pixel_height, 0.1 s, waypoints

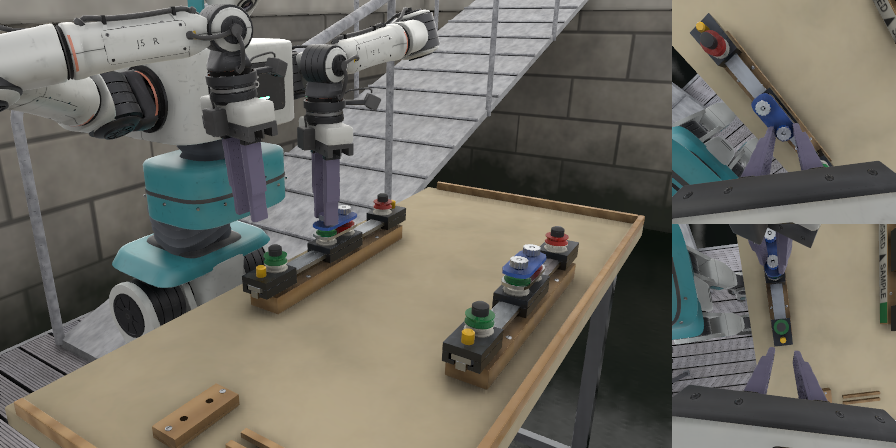R -131 285 846, 7 100 6, 63 0 -77, 34. L -22 348 998, -1 100 0, 41 0 -91, 33. Base. Camera 463, 0 34 94, 100 1 0

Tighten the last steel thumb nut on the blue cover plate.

R250208178500501500500 L325213115500501500467 B500500500
